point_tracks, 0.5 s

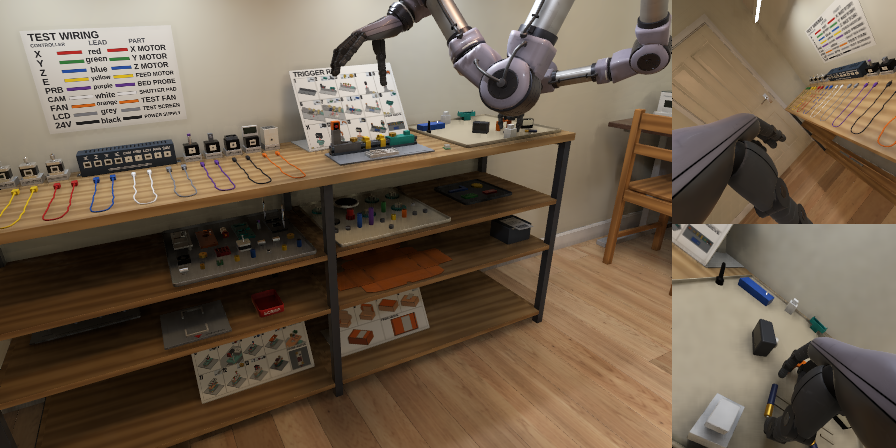R 648 -362 1668, 3 91 41, -41 -36 84, 35, tips 15 12 124, 24 81 126, 5 44 74, -11 40 66, -27 38 59. L 55 -342 1032, -19 94 30, 97 13 23, 96, tips 15 12 123, 26 -105 124, 5 -106 125, -16 -106 122, -40 -102 103. Base. Camera 1236, -5 -92 -39
0: (513.3, 92.5, 1.619)
1: (514.5, 127.0, 1.645)
2: (503.7, 124.4, 1.691)
3: (0.015, 0.012, 0.124)
4: (0.024, 0.081, 0.126)
5: (0.005, 0.044, 0.074)
6: (-0.011, 0.040, 0.066)
7: (-0.027, 0.038, 0.059)
10: (369.9, 18.9, 0.996)
11: (382.4, 79.6, 1.045)
12: (334.3, 69.5, 1.018)
13: (0.015, 0.012, 0.123)
14: (0.026, -0.105, 0.124)
15: (0.005, -0.106, 0.125)
16: (-0.016, -0.106, 0.122)
17: (-0.040, -0.102, 0.103)
base: (0.000, 0.000, 0.000)

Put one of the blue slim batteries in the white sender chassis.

0: (512.7, 97.2, 1.626)
1: (513.8, 131.5, 1.652)
2: (503.1, 128.7, 1.698)
4: (0.024, 0.080, 0.126)
5: (0.005, 0.043, 0.074)
10: (369.9, 18.8, 0.996)
11: (382.4, 79.6, 1.045)
12: (334.4, 69.5, 1.018)
